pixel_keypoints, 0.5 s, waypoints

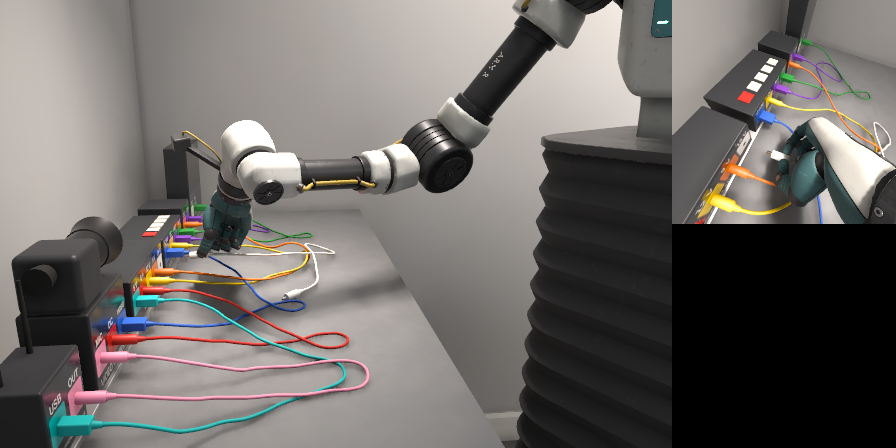R -227 61 917, -37 93 0, -10 -4 99, 0, tips 18 38 106, 18 58 109, 7 45 63, -10 44 56, -22 42 50. Base. Camera 1132, 0 -96 -26

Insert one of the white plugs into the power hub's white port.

R385467504357566505360563505t504523482i506473480m500501499r499501499l500500500 B500500500
